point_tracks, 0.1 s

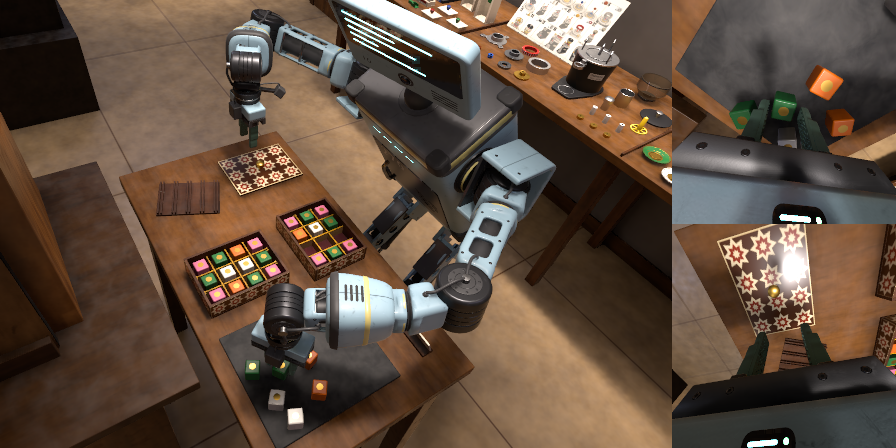R -236 -234 1284, -11 67 74, 54 66 -52, 45. L -110 284 970, -11 66 74, 92 35 -17, 40. Base. Camera 968, 11 -66 -74
0: (246.4, 97.7, 1.196)
1: (242.1, 129.2, 1.301)
2: (252.9, 143.0, 1.267)
10: (282.5, 333.9, 0.881)
11: (294.3, 368.6, 0.965)
12: (267.6, 356.7, 0.976)
base: (0.000, 0.000, 0.000)

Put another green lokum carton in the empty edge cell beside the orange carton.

10: (282.5, 334.2, 0.882)
11: (293.6, 368.4, 0.966)
12: (268.3, 357.2, 0.976)
